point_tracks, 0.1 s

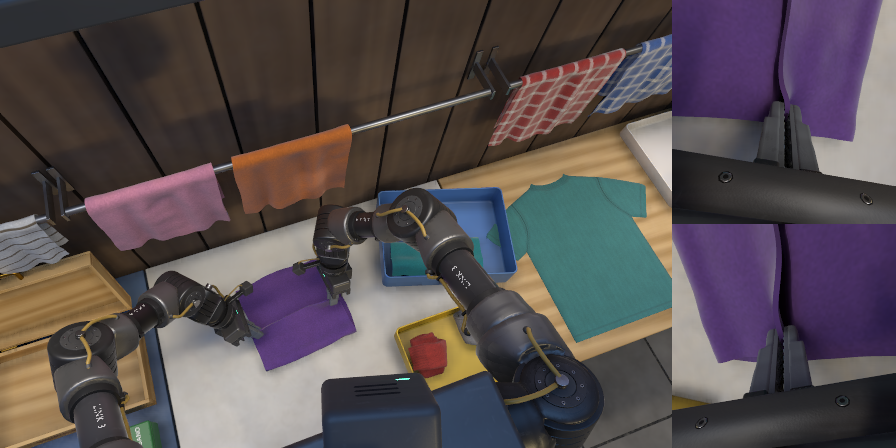R -9 194 1293, -2 73 68, -39 -64 67, 3. L -199 272 1255, 49 46 73, 39 64 -66, 3. Camera 1284, 0 -42 -91
0: (332.2, 266.9, 1.211)
1: (333.1, 301.3, 1.285)
2: (329.7, 294.7, 1.300)
10: (224.6, 315.7, 1.167)
11: (257.2, 334.9, 1.248)
12: (254.7, 327.8, 1.263)

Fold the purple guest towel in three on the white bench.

0: (335.3, 268.3, 1.209)
1: (335.8, 302.3, 1.284)
2: (332.8, 296.6, 1.297)
10: (227.5, 317.8, 1.165)
11: (259.9, 336.6, 1.247)
12: (257.5, 330.2, 1.260)
